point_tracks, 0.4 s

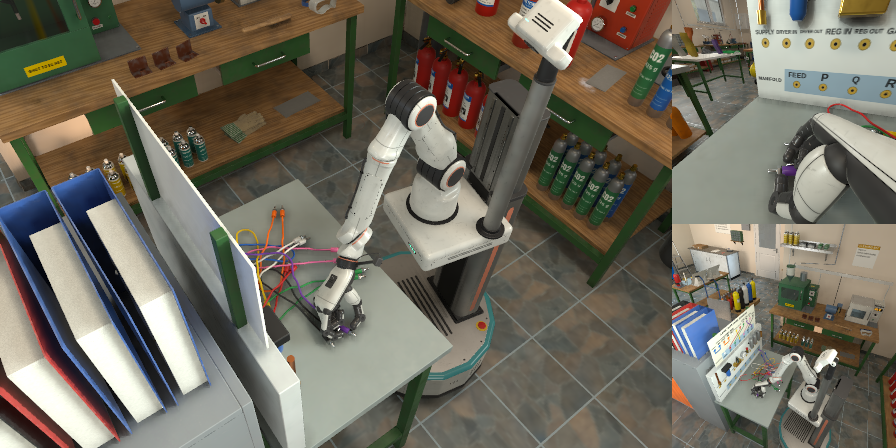R 35 317 1568, 31 88 35, -81 44 -39, 11, tips 24 43 154, 25 90 157, 9 62 105, -14 57 94, -30 55 85. Base. Camera 1409, 1 -64 -77
0: (334.2, 297.7, 1.525)
1: (351.3, 329.4, 1.574)
2: (342.7, 335.0, 1.562)
3: (0.024, 0.043, 0.154)
4: (0.025, 0.090, 0.157)
5: (0.009, 0.062, 0.105)
6: (-0.014, 0.057, 0.094)
7: (-0.030, 0.055, 0.085)
base: (0.000, 0.000, 0.000)

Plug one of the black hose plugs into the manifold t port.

0: (337.0, 298.9, 1.527)
1: (354.4, 330.5, 1.575)
2: (345.7, 336.2, 1.562)
3: (0.024, 0.042, 0.155)
4: (0.025, 0.090, 0.156)
7: (-0.030, 0.056, 0.085)
base: (0.000, 0.000, 0.001)
